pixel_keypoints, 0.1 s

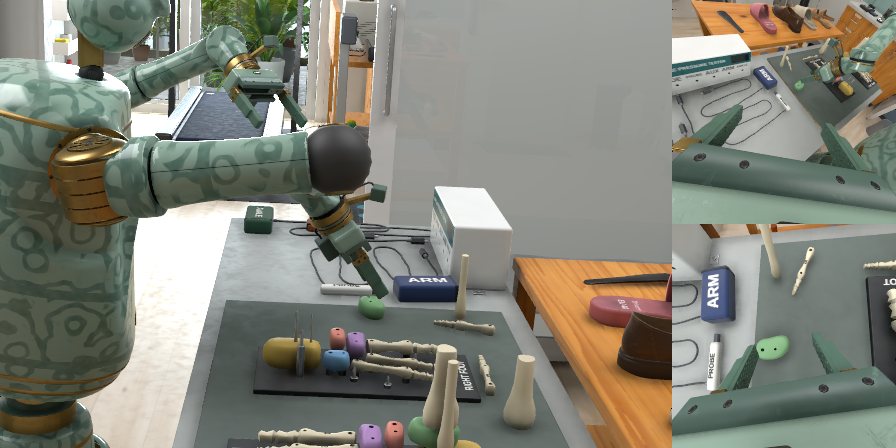R 61 94 1642, 49 79 37, 25 28 -93, 75. L -108 -198 1902, 54 74 -39, -66 8 -75, 110. Base. Camera 635, 6 -96 -28

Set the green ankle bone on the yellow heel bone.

R498504512526571514544600515 L411280500 B500500500
